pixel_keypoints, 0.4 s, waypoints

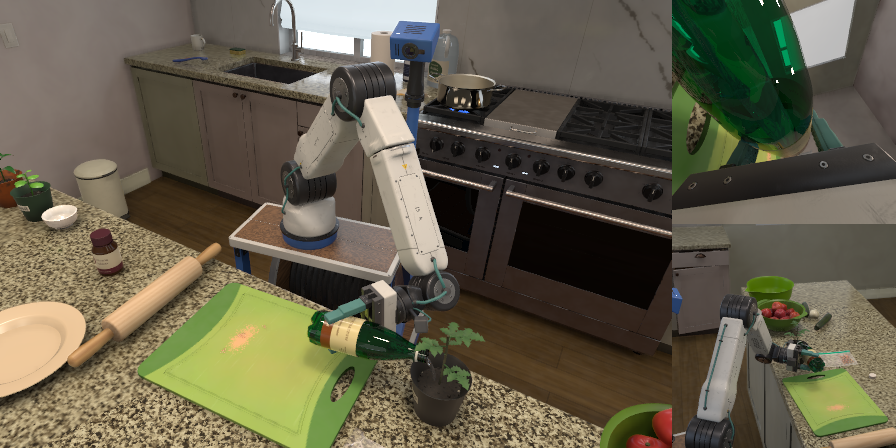R -4 194 842, -88 28 -38, -5 -86 -51, 61. Camera 716, 0 -85 -53

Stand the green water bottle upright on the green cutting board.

R552632508504700512493653523
